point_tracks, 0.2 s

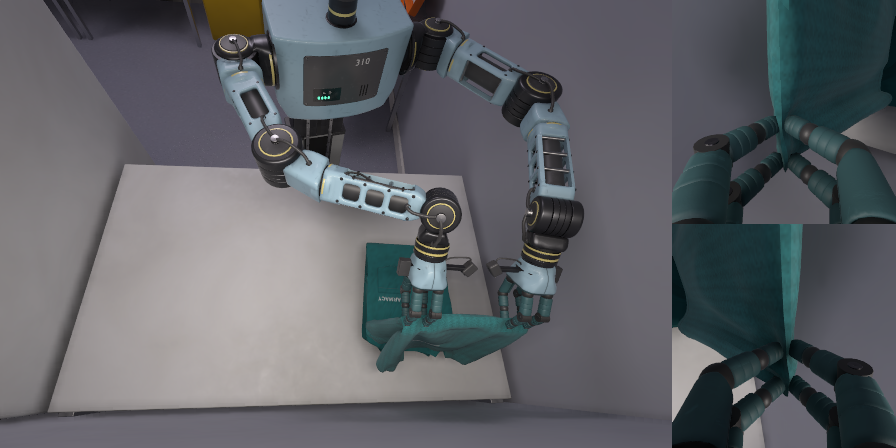R 157 180 638, -9 92 37, 4 38 -93, 1, tips 17 -7 130, 19 10 131, -19 10 132, -19 -6 130. L 361 191 650, -9 92 37, -4 -38 93, 0, tips 20 7 129, 19 -10 130, -19 -7 131, -19 10 130. Base. Camera 1056, 9 -43 -90
0: (427.1, 260.9, 0.593)
1: (413.7, 311.4, 0.648)
2: (416.6, 318.4, 0.628)
3: (0.017, -0.007, 0.130)
4: (0.019, 0.010, 0.131)
5: (-0.019, 0.010, 0.132)
6: (-0.019, -0.006, 0.130)
10: (534.5, 266.0, 0.606)
11: (512.8, 315.4, 0.660)
12: (518.5, 322.0, 0.641)
13: (0.020, 0.007, 0.129)
14: (0.019, -0.010, 0.130)
15: (-0.019, -0.007, 0.131)
16: (-0.019, 0.010, 0.130)
base: (0.000, 0.000, 0.000)

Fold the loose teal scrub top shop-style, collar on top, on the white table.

0: (425.9, 260.2, 0.593)
1: (412.8, 311.1, 0.647)
2: (415.5, 317.6, 0.628)
3: (0.019, 0.019, 0.112)
4: (0.019, -0.030, 0.100)
5: (-0.019, -0.032, 0.099)
6: (-0.019, 0.030, 0.101)
10: (533.6, 265.3, 0.605)
11: (512.1, 314.9, 0.659)
12: (517.6, 321.4, 0.640)
13: (0.019, -0.017, 0.114)
14: (0.019, 0.028, 0.101)
15: (-0.019, 0.031, 0.100)
16: (-0.019, -0.026, 0.102)
base: (-0.001, -0.001, -0.001)
